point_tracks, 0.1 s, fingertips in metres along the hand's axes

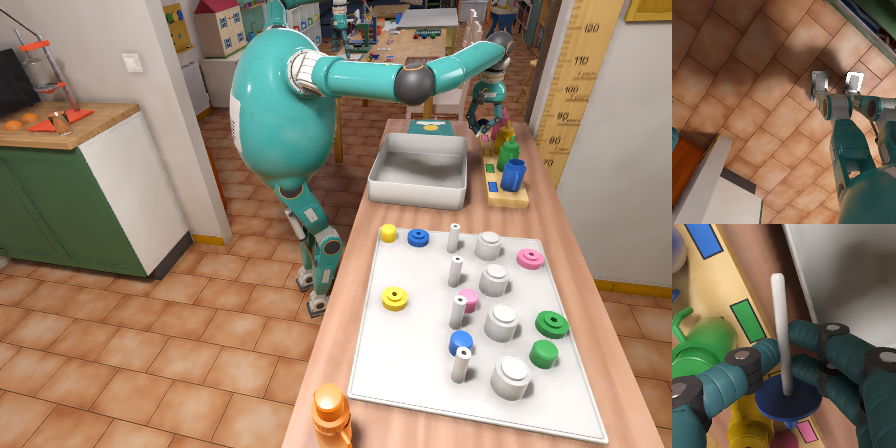R 445 -293 1114, 6 75 65, -84 -31 44, 2, tips 0 -10 145, 12 9 147, -12 10 147. L 25 -763 1609, 6 79 60, 36 55 -76, 126, tips 0 75 145, 12 -74 147, -12 -74 147. Base. Camera 1475, -6 -79 -61
0: (488.6, 88.2, 1.035)
1: (483.9, 128.0, 1.109)
2: (476.5, 126.6, 1.119)
3 thumb: (0.000, -0.010, 0.145)
4 index: (0.012, 0.009, 0.147)
5 middle: (-0.012, 0.010, 0.147)
10: (339.2, 20.0, 1.536)
11: (347.1, 53.9, 1.554)
12: (334.8, 47.7, 1.664)
13 thumb: (0.000, 0.075, 0.145)
14 index: (0.012, -0.074, 0.147)
15 middle: (-0.012, -0.074, 0.147)
base: (0.000, 0.000, 0.000)

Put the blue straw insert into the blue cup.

0: (485.9, 80.4, 1.072)
1: (482.0, 119.5, 1.145)
2: (475.2, 119.0, 1.151)
3 thumb: (0.000, -0.001, 0.141)
4 index: (0.012, 0.002, 0.144)
5 middle: (-0.012, 0.002, 0.144)
10: (339.2, 20.1, 1.537)
11: (347.1, 54.0, 1.554)
12: (334.8, 47.8, 1.664)
